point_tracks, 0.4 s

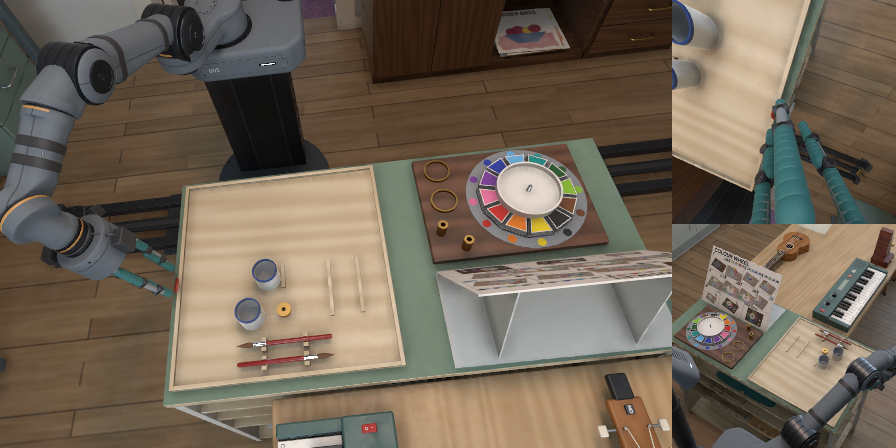R -355 114 928, 37 44 82, -39 87 -29, 48. Base. Camera 880, -7 -50 -87
0: (114.0, 257.0, 0.830)
1: (167.7, 264.4, 0.938)
2: (150.9, 295.0, 0.918)
base: (0.000, 0.000, 0.000)

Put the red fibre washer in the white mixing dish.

0: (119.2, 259.9, 0.841)
1: (171.7, 267.0, 0.949)
2: (155.1, 297.2, 0.929)
